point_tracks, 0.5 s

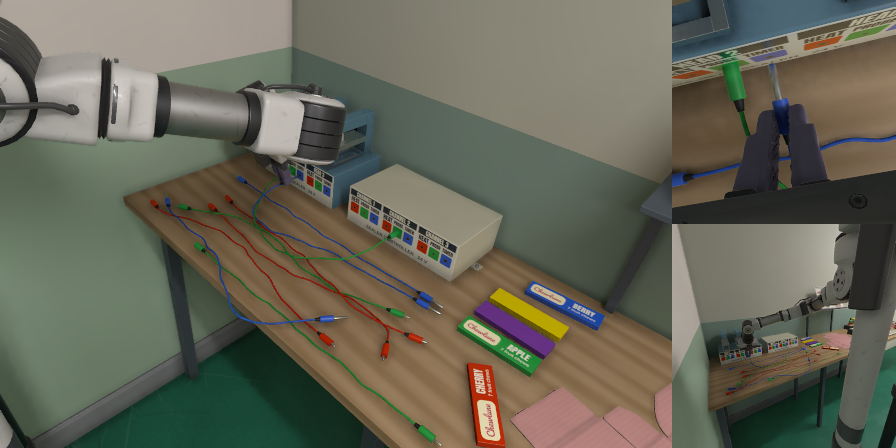R -121 -108 1138, 19 62 76, 70 45 -55, 10. Base. Camera 631, 6 -81 -58
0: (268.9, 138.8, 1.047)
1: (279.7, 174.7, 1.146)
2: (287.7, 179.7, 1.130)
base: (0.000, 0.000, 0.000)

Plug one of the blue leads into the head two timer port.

0: (271.1, 137.1, 1.050)
1: (283.0, 173.8, 1.146)
2: (288.5, 177.2, 1.135)
